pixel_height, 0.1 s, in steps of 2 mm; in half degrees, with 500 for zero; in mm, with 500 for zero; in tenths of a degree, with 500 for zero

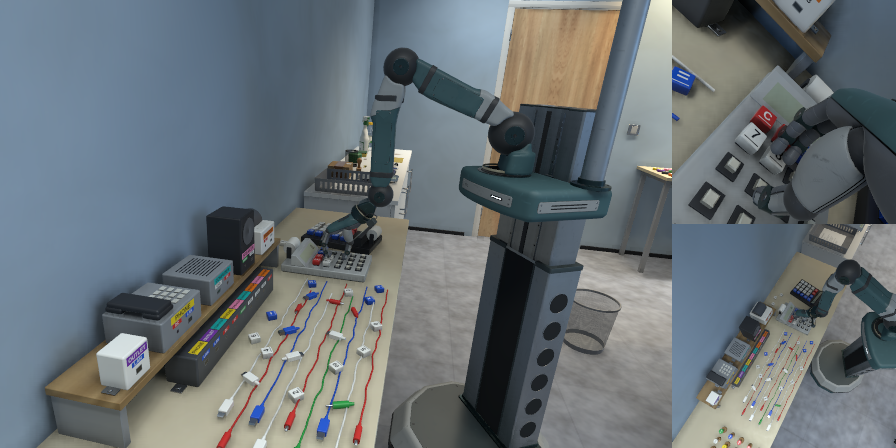R 26 518 1227, -4 100 1, -98 -4 21, 33, tips 15 21 124, 23 69 124, 6 69 124. Base. Camera 1373, 2 32 95, 100 -5 0

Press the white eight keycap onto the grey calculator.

R337254427500500496506t500500500i501507503m500506503 B500500500
